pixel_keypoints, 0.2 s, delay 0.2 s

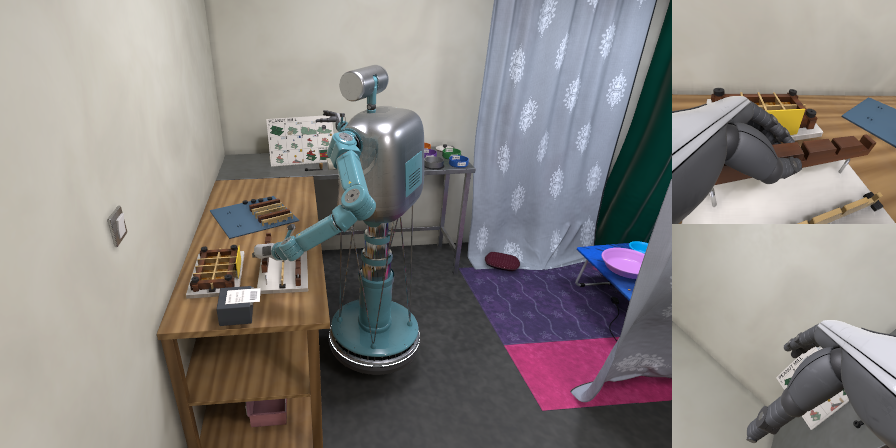R -75 -563 2389, -95 -19 24, 31 -54 78, 96, tips 15 -12 123, 21 106 124, 4 106 125. L -268 110 1758, -5 18 98, 100 -5 6, 14, tips 16 -33 124, 22 -62 125, 4 -63 125. Base. Camera 1020, -1 -88 -47

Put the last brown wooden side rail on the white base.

R506343500 L428539502433544502428544502t502478492i499513495m500508497 B500500500
